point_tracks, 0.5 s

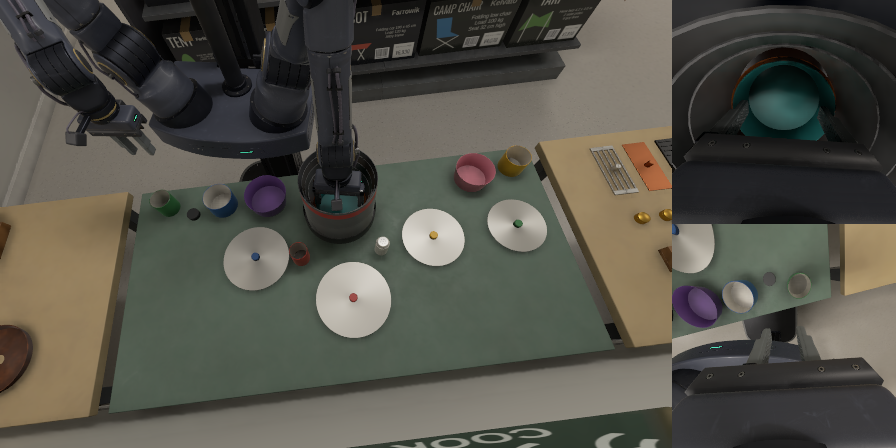R -468 -180 749, 4 40 92, -100 -3 6, 36. L 9 -65 861, 4 39 92, -99 -7 8, 101. Base. Camera 831, -4 -40 -92
0: (104.0, 111.8, 0.639)
1: (151.3, 148.2, 0.747)
2: (128.9, 147.8, 0.750)
10: (336.7, 176.5, 0.751)
11: (316.7, 198.2, 0.866)
12: (360.3, 201.1, 0.856)
base: (0.000, 0.000, 0.000)

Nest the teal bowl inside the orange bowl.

0: (103.9, 111.9, 0.639)
1: (151.3, 148.3, 0.747)
2: (128.9, 147.9, 0.750)
10: (336.6, 177.6, 0.754)
11: (316.2, 199.0, 0.869)
12: (360.7, 202.0, 0.859)
